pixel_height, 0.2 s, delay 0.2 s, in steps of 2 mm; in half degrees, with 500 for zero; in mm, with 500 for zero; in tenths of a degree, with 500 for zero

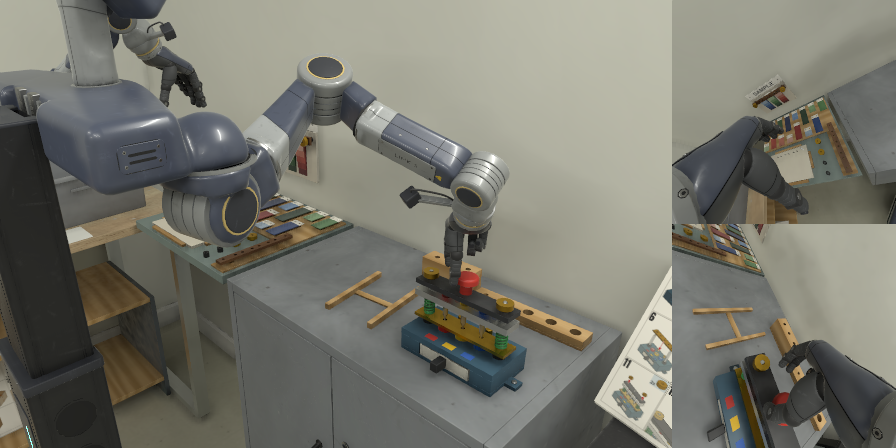R 205 482 891, 0 100 0, 12 0 99, 57, tips 20 9 124, 24 82 126, 7 81 125, -10 40 66, -22 39 59. L -352 252 1257, 0 100 -1, -54 0 -84, 96, tips 15 12 123, 21 -106 124, 4 -106 125, -13 -107 122, -28 -104 102. Base. Camera 1555, -1 40 92, 100 2 0

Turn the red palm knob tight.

R454267536500500500483t494506500i500500500m500500500r500500499l500500500 L181106651 B500500500
